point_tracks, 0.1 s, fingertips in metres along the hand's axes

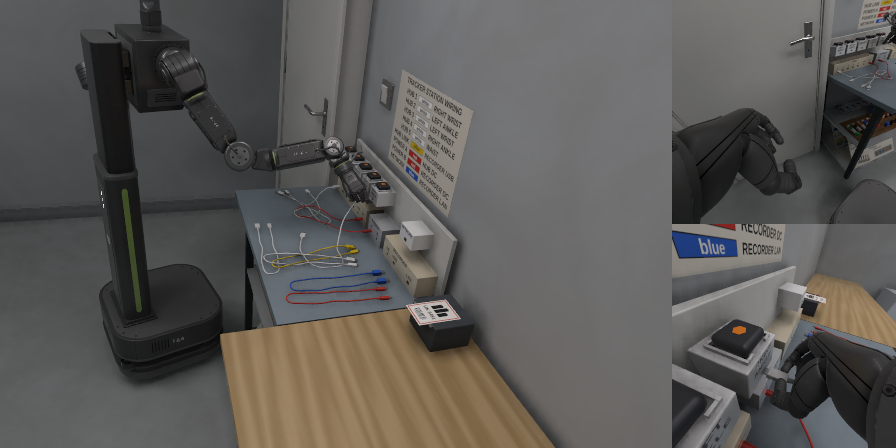R 98 -73 1605, 39 71 58, 30 50 -81, 3, tips 14 27 90, 15 48 92, 6 38 52, -9 36 46, -19 35 42. L -614 -504 2097, 8 100 -1, -95 7 -32, 15, tips 14 -20 90, 14 -58 91, 6 -37 62, -8 -34 56, -18 -33 50. Base. Camera 843, 10 -86 -49
0: (351.4, 172.1, 1.535)
1: (364.0, 199.0, 1.615)
2: (366.4, 202.3, 1.596)
3 thumb: (0.014, 0.027, 0.090)
4 index: (0.015, 0.048, 0.092)
5 middle: (0.006, 0.038, 0.052)
6 ring: (-0.009, 0.036, 0.046)
7 little: (-0.019, 0.035, 0.042)
10: (188.2, 76.1, 2.098)
11: (186.1, 104.2, 2.092)
12: (194.6, 104.2, 2.103)
13 thumb: (0.014, -0.020, 0.090)
14 index: (0.014, -0.058, 0.091)
15 middle: (0.006, -0.037, 0.062)
16 ring: (-0.008, -0.034, 0.056)
17 little: (-0.018, -0.033, 0.050)
base: (0.000, 0.000, 0.000)

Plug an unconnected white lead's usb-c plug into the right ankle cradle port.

0: (351.9, 172.0, 1.536)
1: (364.7, 199.0, 1.614)
2: (366.8, 201.9, 1.598)
3 thumb: (0.016, 0.042, 0.083)
4 index: (0.018, 0.034, 0.082)
6 ring: (-0.009, 0.036, 0.047)
7 little: (-0.018, 0.036, 0.042)
13 thumb: (0.015, -0.020, 0.090)
14 index: (0.014, -0.059, 0.092)
15 middle: (0.006, -0.037, 0.061)
